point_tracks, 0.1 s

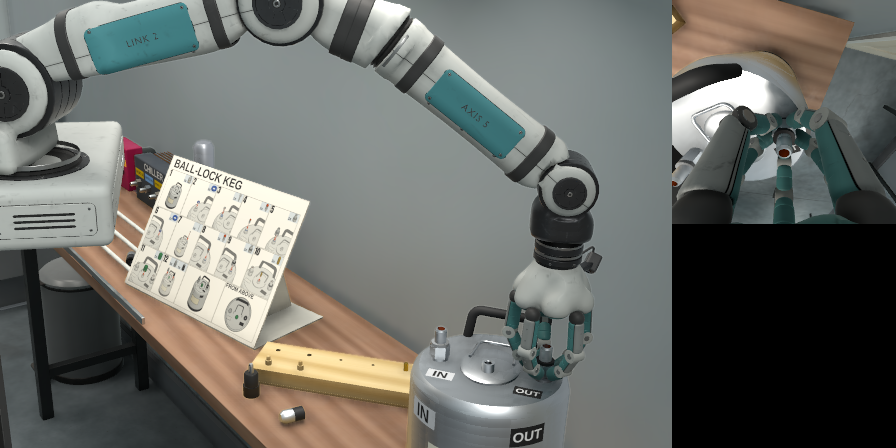R 275 185 1203, -2 93 36, -13 35 -93, 18, tips 0 -17 146, 17 -5 146, 10 14 145, -10 14 145, -16 -5 146. Base. Camera 859, 2 -93 -36
0: (553.5, 280.7, 1.160)
1: (542.3, 356.3, 1.221)
2: (544.8, 370.8, 1.185)
3: (0.000, -0.017, 0.146)
4: (0.017, -0.005, 0.146)
5: (0.010, 0.014, 0.145)
6: (-0.010, 0.014, 0.145)
7: (-0.016, -0.005, 0.146)
base: (0.000, 0.000, 0.000)

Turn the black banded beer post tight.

0: (553.9, 280.0, 1.159)
1: (547.1, 359.1, 1.212)
2: (540.4, 366.5, 1.193)
3: (0.000, 0.003, 0.133)
4: (-0.013, 0.004, 0.124)
5: (-0.006, -0.008, 0.126)
6: (0.006, -0.011, 0.124)
7: (0.012, 0.005, 0.125)
